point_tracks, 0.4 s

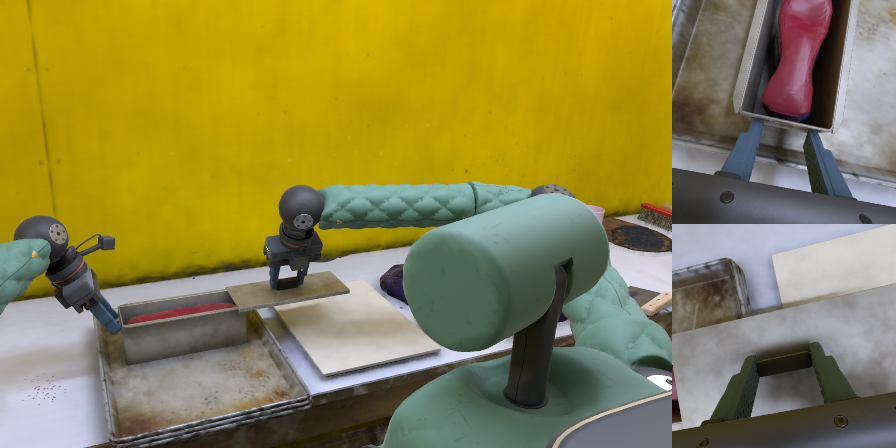R -106 121 1318, -19 74 65, 91 -11 39, 50. L -433 188 1185, 43 77 48, 40 32 -86, 42. Base. Camera 682, 3 -94 -33
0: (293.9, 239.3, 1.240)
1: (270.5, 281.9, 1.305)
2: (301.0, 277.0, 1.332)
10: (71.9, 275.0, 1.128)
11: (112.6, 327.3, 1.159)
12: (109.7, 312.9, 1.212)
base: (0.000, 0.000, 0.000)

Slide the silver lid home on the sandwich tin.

0: (285.1, 240.5, 1.232)
1: (264.0, 282.8, 1.298)
2: (290.4, 278.7, 1.321)
10: (72.9, 275.0, 1.128)
11: (113.7, 327.1, 1.160)
12: (110.8, 312.8, 1.212)
